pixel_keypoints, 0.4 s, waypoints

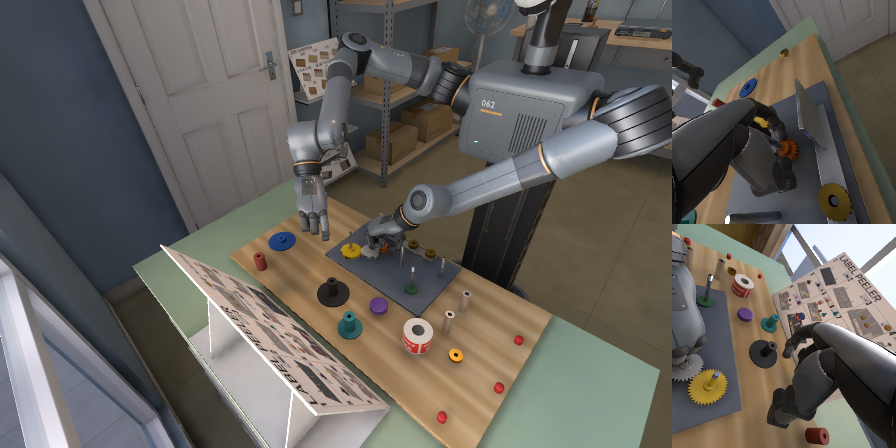R -37 16 813, 6 77 64, 6 63 -77, 28, tips 17 16 108, 27 77 109, 6 44 74, -13 40 66. L 126 66 902, 6 77 63, 91 21 -35, 12, tips 17 -26 108, 26 -65 109, 6 -45 63, -14 -42 56. Base. Camera 662, -6 -77 -64

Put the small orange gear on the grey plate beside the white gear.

R479447500484494514484524486t500481514i502522515m500526542r500501499 L547483500549537503542534498t501496498i500504498m500500500r500500500
